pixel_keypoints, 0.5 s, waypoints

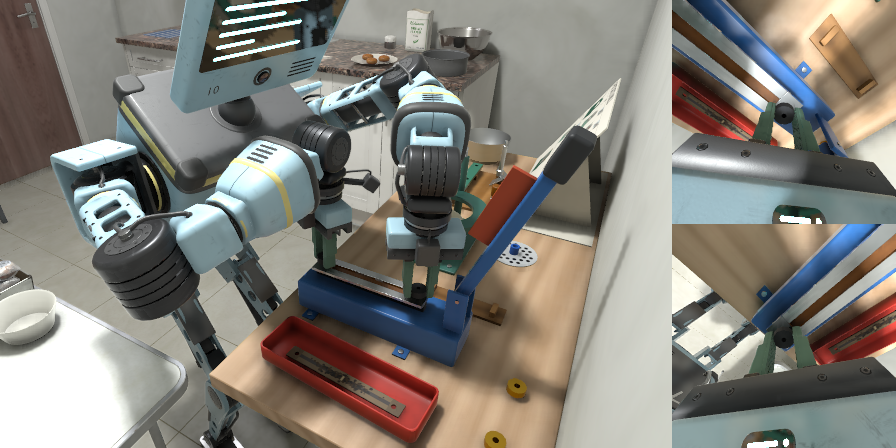R -20 57 823, 1 85 53, 50 45 -74, 25. L 133 104 744, 1 85 53, 100 1 -2, 25. Base. Camera 1434, -1 -85 -53

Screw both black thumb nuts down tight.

R486458500490537499486555502 L588500501591602488571587515 B500500500
